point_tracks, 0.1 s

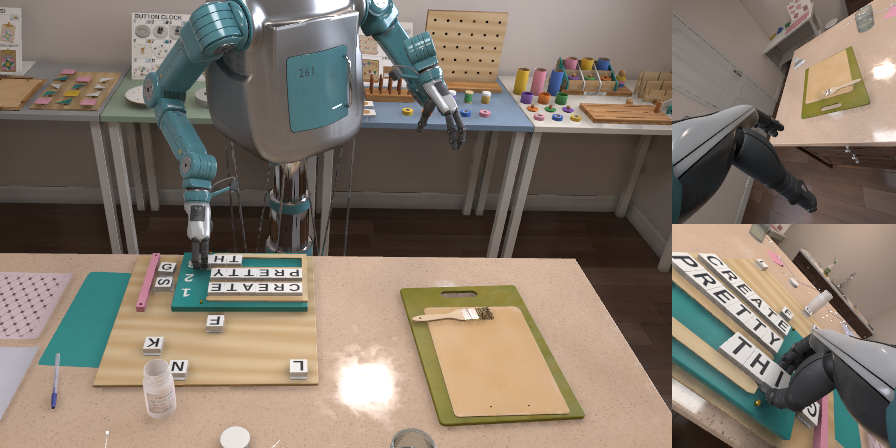R -320 84 1537, -5 84 54, 4 54 -84, 32, tips 15 23 124, 21 69 126, 4 70 125. L 258 -222 1609, -5 84 54, -67 -43 60, 96, tips 15 12 123, 21 -106 124, 4 -106 125. Base. Camera 960, 5 -84 -54
0: (199.7, 215.7, 1.472)
1: (204.2, 251.6, 1.559)
2: (201.3, 264.1, 1.515)
3: (0.015, 0.023, 0.124)
4: (0.021, 0.069, 0.126)
5: (0.004, 0.070, 0.125)
10: (443.4, 90.2, 1.544)
11: (419.5, 127.6, 1.644)
12: (454.7, 143.4, 1.574)
13: (0.015, 0.012, 0.123)
14: (0.021, -0.106, 0.124)
15: (0.004, -0.106, 0.125)
base: (0.000, 0.000, 0.000)

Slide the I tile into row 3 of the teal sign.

0: (200.2, 215.7, 1.473)
1: (204.4, 253.3, 1.553)
2: (202.4, 262.2, 1.522)
3: (0.016, 0.030, 0.123)
4: (0.021, 0.064, 0.125)
5: (0.004, 0.068, 0.125)
10: (443.4, 90.2, 1.544)
11: (419.4, 127.6, 1.644)
12: (454.7, 143.4, 1.574)
